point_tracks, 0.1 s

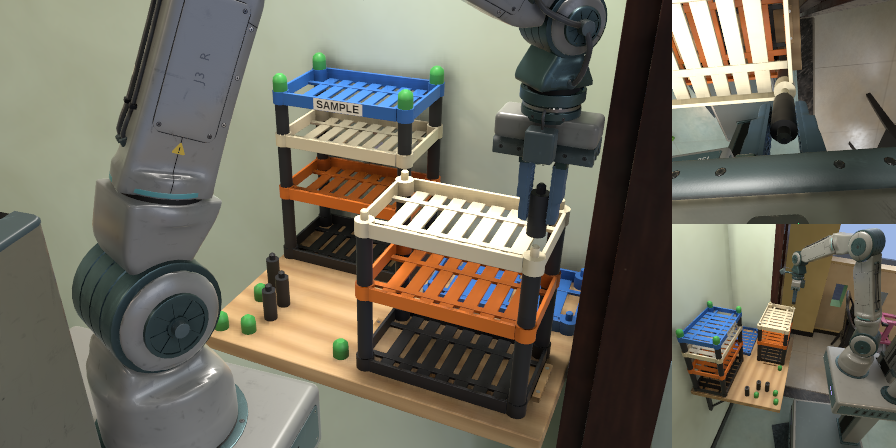R 240 -16 858, 3 88 47, 89 20 -42, 22. Base. Camera 1473, -3 -88 -47
0: (549.3, 112.3, 0.802)
1: (520.1, 205.7, 0.867)
2: (555.7, 212.5, 0.850)
base: (0.000, 0.000, 0.000)

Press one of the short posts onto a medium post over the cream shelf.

0: (548.9, 120.0, 0.806)
1: (528.8, 214.0, 0.867)
2: (546.0, 217.4, 0.859)
